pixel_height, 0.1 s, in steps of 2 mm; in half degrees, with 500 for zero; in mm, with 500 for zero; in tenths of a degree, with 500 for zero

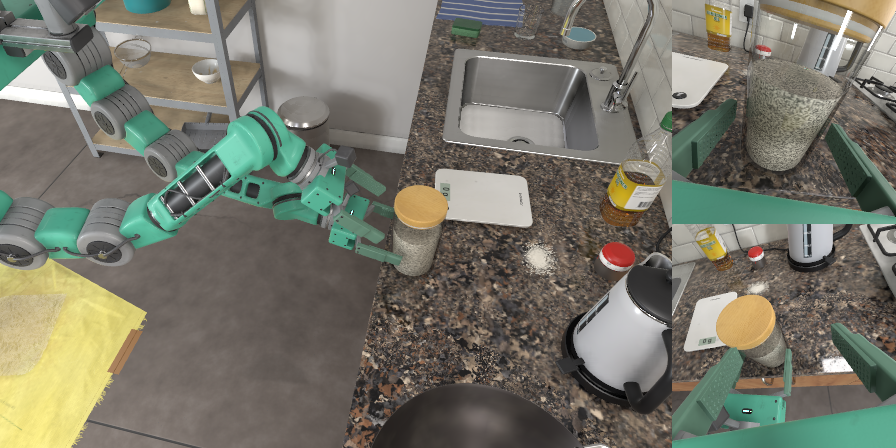R 63 631 602, 78 62 -7, -8 0 -100, 104. L 126 780 666, 94 17 -29, -30 0 -96, 104. Base. Camera 1756, -1 74 67, 100 1 0

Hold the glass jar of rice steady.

R381200561500499499500 L415243484500500501500
